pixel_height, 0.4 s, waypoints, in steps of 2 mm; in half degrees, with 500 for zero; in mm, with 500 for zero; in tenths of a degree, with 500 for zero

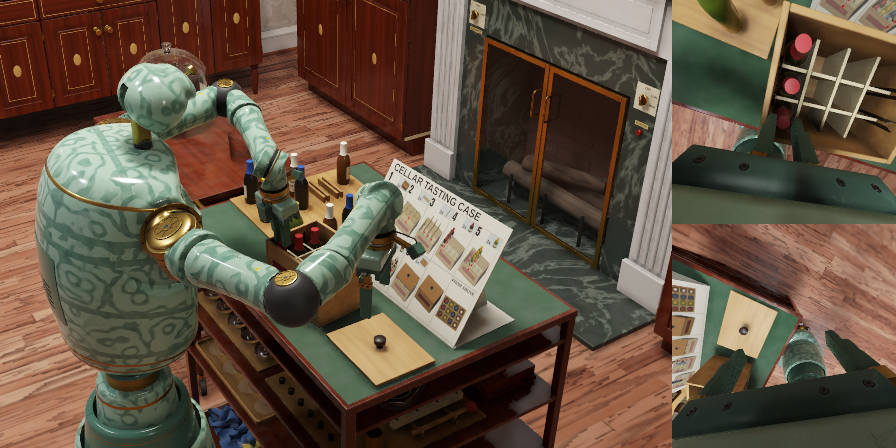R 78 1032 1452, -1 100 0, -34 0 -94, 110. L -127 1141 1836, 10 99 8, 64 0 -77, 21. Base. Camera 2072, 0 51 86, 100 0 0

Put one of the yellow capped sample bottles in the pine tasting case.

R375294520 L279207498500501500509 B500500500
